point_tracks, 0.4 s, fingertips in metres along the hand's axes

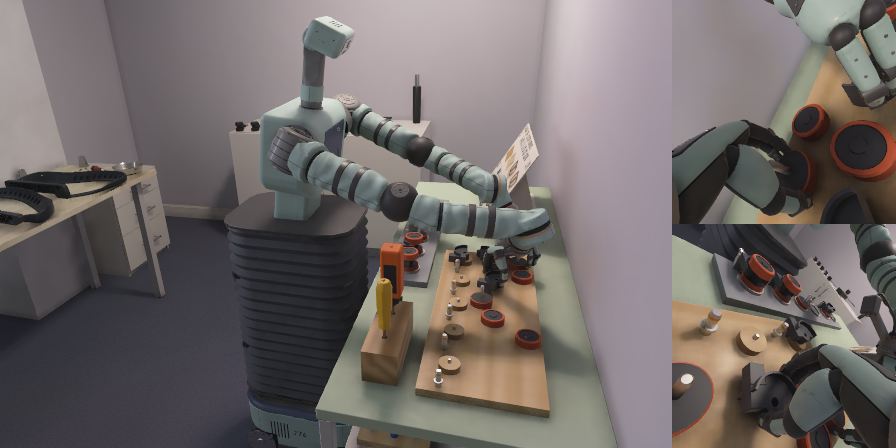R 389 133 1201, 6 91 40, -27 -37 89, 34, tips 12 14 104, 21 61 105, 5 61 105. L 477 97 1286, 5 92 40, -68 -26 68, 43, tips 13 -10 104, 20 -66 105, 5 -66 105. Base. Camera 661, -5 -92 -40
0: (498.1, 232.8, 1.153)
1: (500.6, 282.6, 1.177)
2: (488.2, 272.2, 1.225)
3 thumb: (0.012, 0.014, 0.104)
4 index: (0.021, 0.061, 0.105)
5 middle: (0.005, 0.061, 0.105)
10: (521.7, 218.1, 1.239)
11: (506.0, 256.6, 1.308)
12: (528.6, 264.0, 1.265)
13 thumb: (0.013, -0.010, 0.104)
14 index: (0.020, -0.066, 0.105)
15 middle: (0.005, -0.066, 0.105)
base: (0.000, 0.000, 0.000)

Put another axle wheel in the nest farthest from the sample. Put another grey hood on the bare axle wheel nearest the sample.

0: (498.5, 225.7, 1.146)
1: (499.2, 274.5, 1.177)
2: (490.1, 267.0, 1.212)
3 thumb: (0.014, 0.035, 0.099)
4 index: (0.019, 0.049, 0.102)
5 middle: (0.005, 0.051, 0.102)
10: (522.4, 204.6, 1.227)
11: (509.2, 245.0, 1.291)
12: (526.6, 250.4, 1.259)
13 thumb: (0.014, -0.032, 0.100)
14 index: (0.019, -0.056, 0.103)
15 middle: (0.005, -0.055, 0.103)
